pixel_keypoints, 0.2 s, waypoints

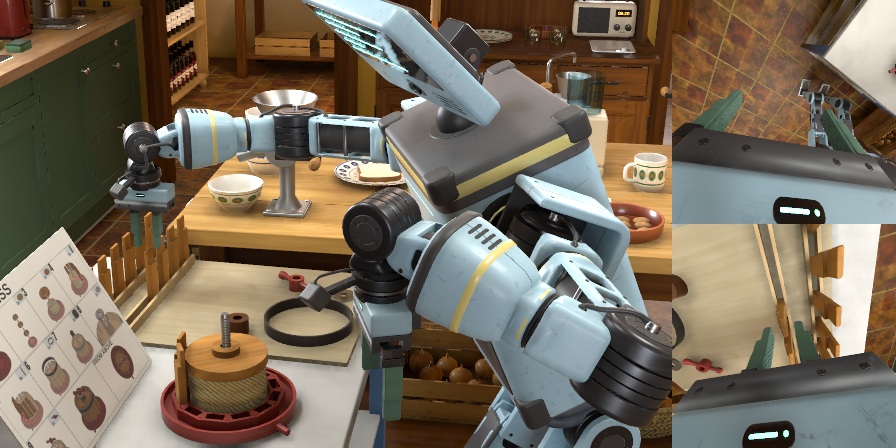R -383 34 2095, -1 93 36, -98 -8 19, 30. L 54 193 1244, 1 93 37, -17 -36 92, 110. Base. Camera 944, 0 -93 -37

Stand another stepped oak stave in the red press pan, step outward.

R310453503325537503302534503 L544602500 B500500500
